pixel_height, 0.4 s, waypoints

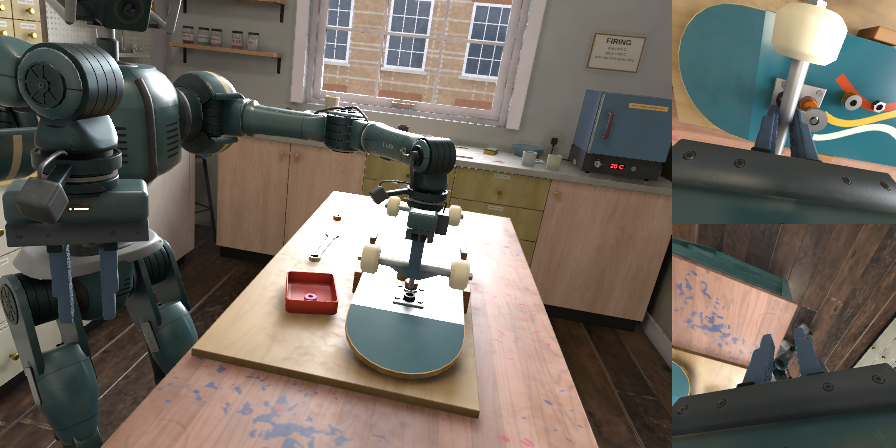R -215 254 431, 0 100 0, -93 0 -37, 26. L 178 359 837, -1 100 0, 21 0 98, 15. Base. Camera 492, 3 32 95, 100 -10 0

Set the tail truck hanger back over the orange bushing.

R088304238 L412274121488500503485 B500500500
